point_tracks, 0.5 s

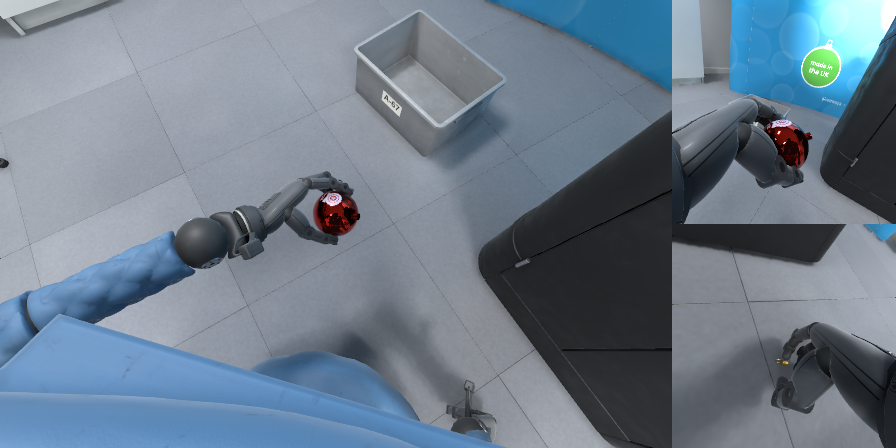R 317 475 838, -21 21 95, 92 38 12, 14, tips 18 26 108, 26 68 109, 6 44 75, -13 40 67. L 0 -14 576, 80 31 51, -24 95 -20, 71, tips 18 -7 124, 28 -93 125, 6 -95 124, -16 -89 121. Head 15 69. Camera 969, 0 -36 -93
0: (492.4, 429.8, 0.723)
1: (455.0, 409.4, 0.836)
2: (466.6, 413.4, 0.840)
3: (0.018, 0.026, 0.108)
4: (0.026, 0.068, 0.109)
5: (0.006, 0.044, 0.075)
6: (-0.013, 0.040, 0.067)
10: (272.9, 190.3, 0.514)
11: (328.7, 240.2, 0.567)
12: (341.1, 190.6, 0.585)
13: (0.018, -0.007, 0.124)
14: (0.028, -0.093, 0.125)
15: (0.006, -0.095, 0.124)
16: (-0.016, -0.089, 0.121)
head: (0.260, 1.200)

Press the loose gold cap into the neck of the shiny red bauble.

0: (498.6, 430.3, 0.706)
1: (459.2, 409.4, 0.819)
2: (471.0, 413.5, 0.823)
3: (0.018, 0.025, 0.108)
4: (0.026, 0.068, 0.110)
10: (272.9, 190.3, 0.514)
11: (329.8, 236.1, 0.568)
12: (340.2, 194.4, 0.583)
13: (0.020, -0.044, 0.116)
14: (0.026, -0.068, 0.125)
15: (0.005, -0.082, 0.123)
16: (-0.017, -0.089, 0.121)
head: (0.258, 1.199)
